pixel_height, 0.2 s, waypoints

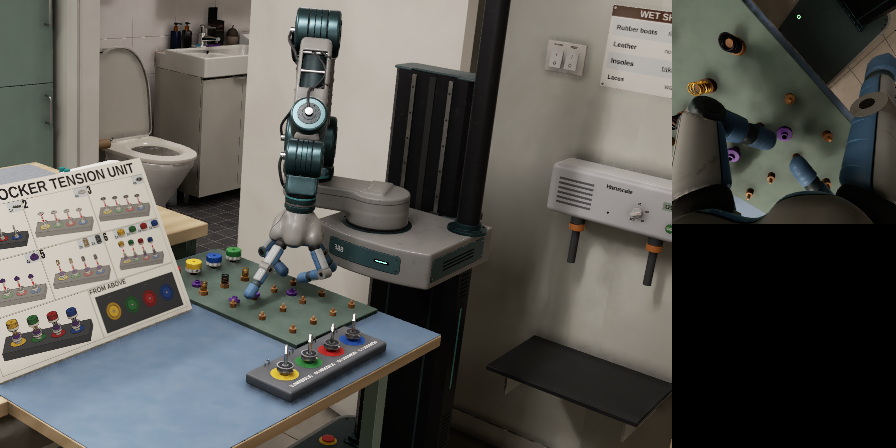R -27 695 1736, -2 100 -2, 78 0 -63, 28, tips 0 -24 126, 123 0 139, 0 23 125, -123 0 139. Base. Camera 722, 3 31 95, 100 -9 0

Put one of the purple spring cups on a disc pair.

R290292011500501500496t500503499i500500500m500497499r501500500 B500500500
